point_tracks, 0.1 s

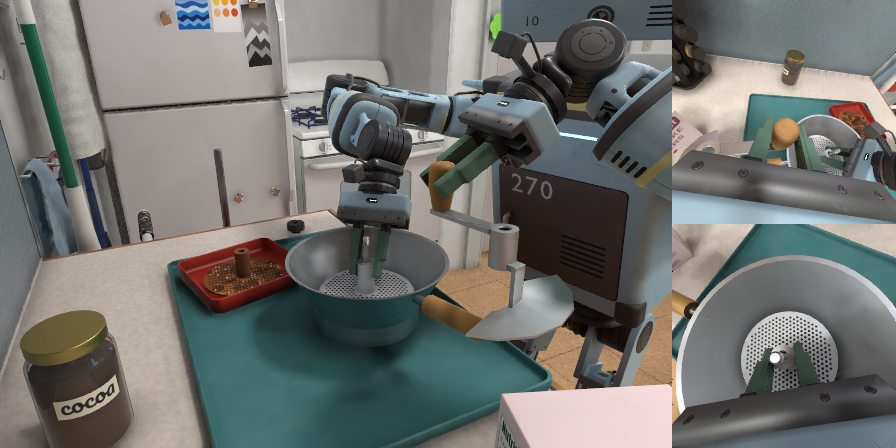R 48 72 741, -16 98 -15, -94 -10 33, 27. L 119 -50 534, -77 63 4, -24 -35 91, 29. Base. Camera 439, -3 -93 -37
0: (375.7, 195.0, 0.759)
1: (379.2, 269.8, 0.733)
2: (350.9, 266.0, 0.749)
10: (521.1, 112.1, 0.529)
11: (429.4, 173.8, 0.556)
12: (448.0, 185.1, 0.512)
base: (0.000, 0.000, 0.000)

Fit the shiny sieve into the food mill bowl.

0: (376.0, 202.5, 0.764)
1: (371.3, 275.9, 0.743)
2: (359.3, 274.2, 0.750)
10: (521.5, 111.0, 0.529)
11: (435.0, 175.9, 0.543)
12: (442.7, 180.4, 0.524)
